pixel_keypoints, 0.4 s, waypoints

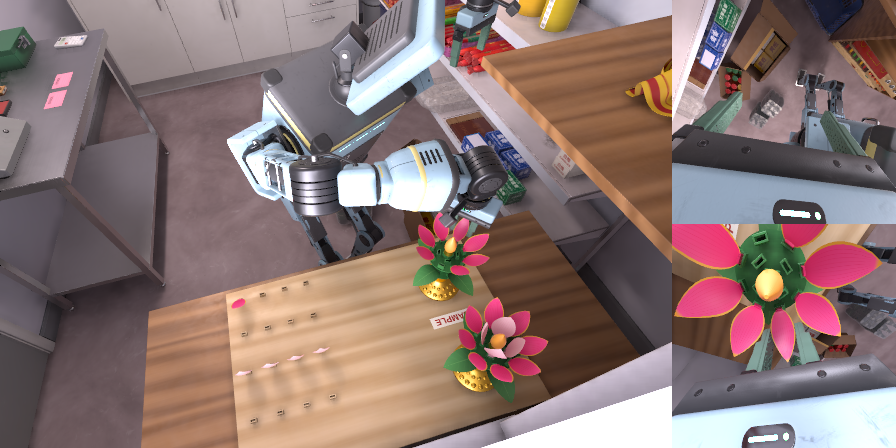R 298 8 840, 12 52 85, -82 -43 38, 30. L 369 -478 998, 7 59 81, -76 56 -34, 110. Base. Camera 890, -7 -59 -81

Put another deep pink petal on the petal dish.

R635461502633511504615499500 L641176500 B500501500
